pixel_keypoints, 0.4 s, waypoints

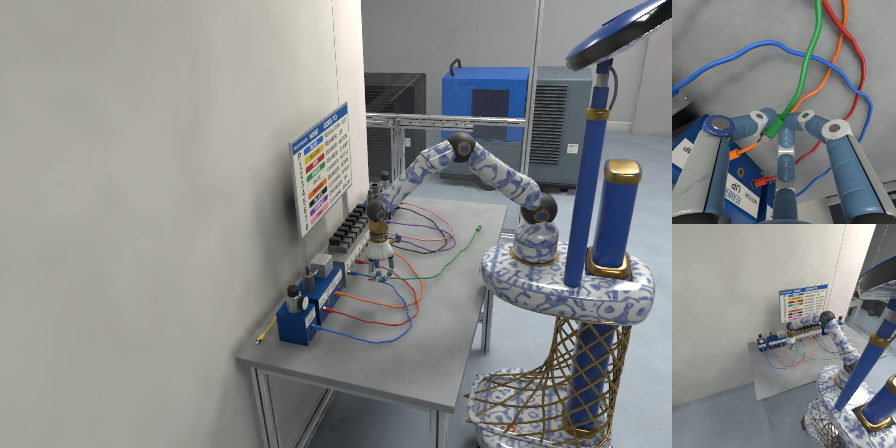R 151 183 1843, 7 89 44, 19 42 -89, 6, tips 0 -18 146, 7 5 144, -4 6 143. Base. Camera 1928, -7 -89 -45

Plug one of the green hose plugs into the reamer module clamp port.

R523542518525581523524593513t500530480i469481469m528480471
